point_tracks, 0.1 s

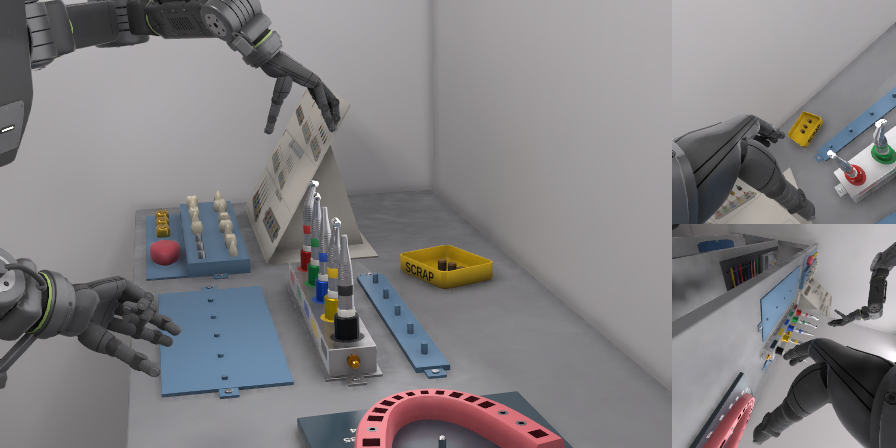R -180 130 1119, 88 46 11, 1 -25 97, 81, tips 12 -10 103, 20 89 104, 5 90 105, -8 34 55, -18 32 50. L -52 -149 1669, 3 97 24, -99 7 -15, 81, tips 12 11 103, 18 -86 105, 3 -89 105, -11 -90 102, -23 -85 87. Base. Camera 514, -3 -97 -25
0: (51.9, 296.3, 1.105)
1: (149.9, 368.5, 1.070)
2: (166.3, 332.8, 1.167)
3: (0.012, -0.010, 0.103)
4: (0.020, 0.089, 0.104)
5: (0.005, 0.090, 0.105)
6: (-0.008, 0.034, 0.055)
7: (-0.018, 0.032, 0.050)
10: (297.6, 45.6, 1.640)
11: (268.0, 127.0, 1.661)
12: (333.3, 123.1, 1.677)
13: (0.012, 0.011, 0.103)
14: (0.018, -0.086, 0.105)
15: (0.003, -0.089, 0.105)
16: (-0.011, -0.090, 0.102)
17: (-0.023, -0.085, 0.087)
base: (0.000, 0.000, 0.000)

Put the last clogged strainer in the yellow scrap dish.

done
